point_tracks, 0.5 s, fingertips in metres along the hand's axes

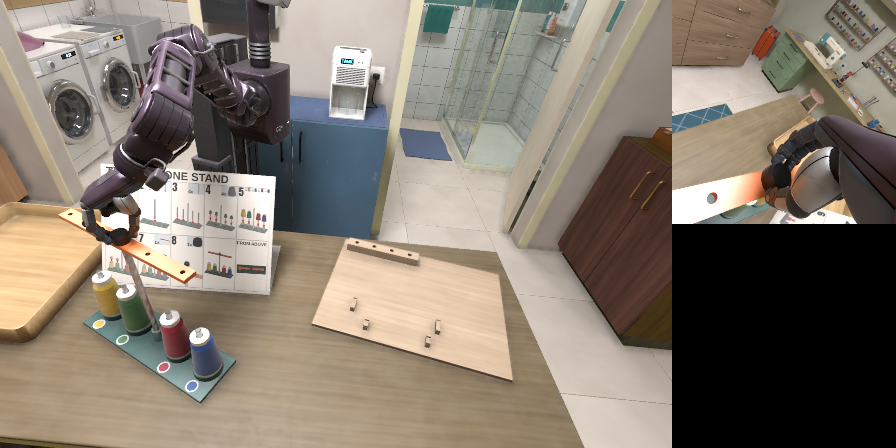R -346 16 555, -8 79 60, -96 10 -26, 20, tips 10 22 104, 20 54 105, 5 55 105, -8 36 47, -18 35 43. Base. Camera 1516, 7 -79 -61
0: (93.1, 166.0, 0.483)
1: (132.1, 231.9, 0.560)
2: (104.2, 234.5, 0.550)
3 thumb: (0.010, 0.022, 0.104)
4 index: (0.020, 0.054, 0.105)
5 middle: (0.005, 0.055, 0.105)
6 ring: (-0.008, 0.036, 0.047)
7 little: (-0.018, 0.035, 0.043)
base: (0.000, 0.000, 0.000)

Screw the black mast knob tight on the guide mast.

0: (92.9, 165.2, 0.483)
1: (138.1, 230.6, 0.563)
2: (97.3, 234.4, 0.548)
3 thumb: (0.012, 0.014, 0.104)
4 index: (0.020, 0.064, 0.105)
5 middle: (0.006, 0.064, 0.106)
6 ring: (-0.008, 0.035, 0.050)
7 little: (-0.018, 0.033, 0.046)
